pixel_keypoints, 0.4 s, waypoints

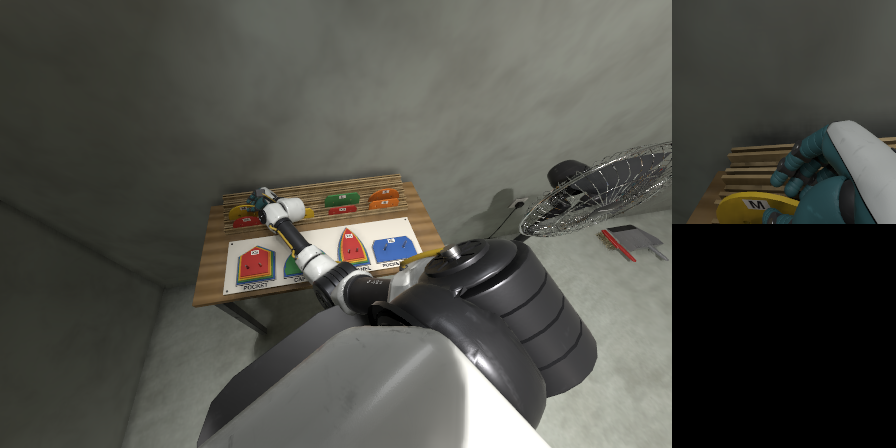R -316 -68 827, -82 35 45, -8 -85 53, 18, tips 15 30 124, 21 64 126, 4 63 125, -12 64 122, -28 66 109. Base. Head -37 55. Camera 727, 0 -57 -82

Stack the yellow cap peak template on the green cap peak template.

R436454507412481503414466510t500500500i500500500r500501500 B500500500
